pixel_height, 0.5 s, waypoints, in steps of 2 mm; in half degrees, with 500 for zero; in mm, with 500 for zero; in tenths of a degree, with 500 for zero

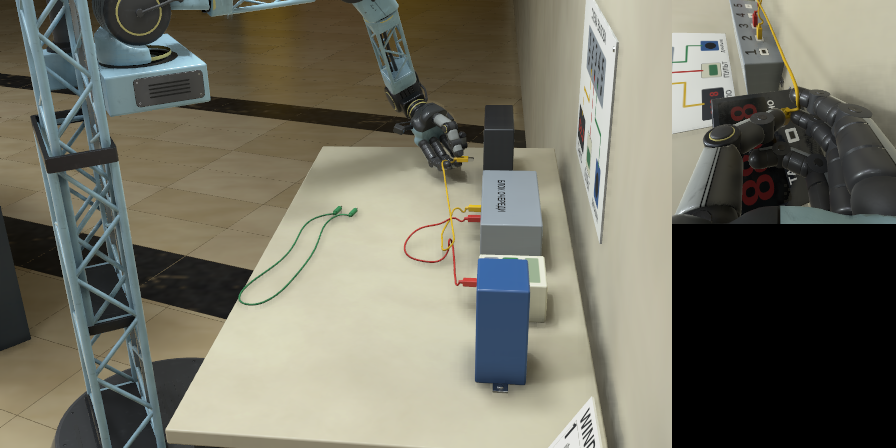R 262 726 2004, 40 35 -85, -9 94 34, 5, tips 0 -10 173, 30 15 179, 0 18 179, -30 -27 135. Base. Camera 1579, -2 41 91, 100 5 0

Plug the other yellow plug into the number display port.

R457155423500500500495t500520489i500500500m500473488r500500500 B500500500
